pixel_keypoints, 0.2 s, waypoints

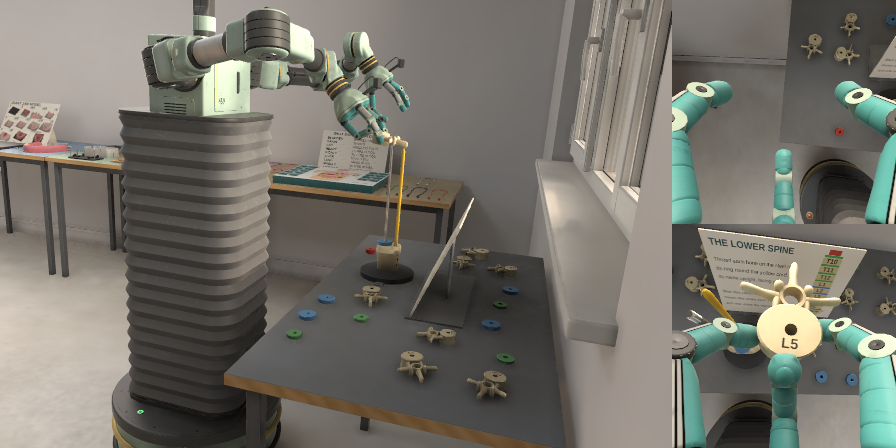R 101 -206 1411, 57 82 -6, -62 38 -69, 40, tips 0 -30 137, 28 19 148, 18 -10 95. L 193 -362 1786, 55 82 17, 21 6 -98, 89, tips 0 56 146, 49 -29 147, -39 -23 147. Base. Camera 523, 5 -97 -25

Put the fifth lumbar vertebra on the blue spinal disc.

R514311517545363516536370523t500504498i494493498m500500500 L539281500565326503554333498t500500500i500500500m499500500 B500500500
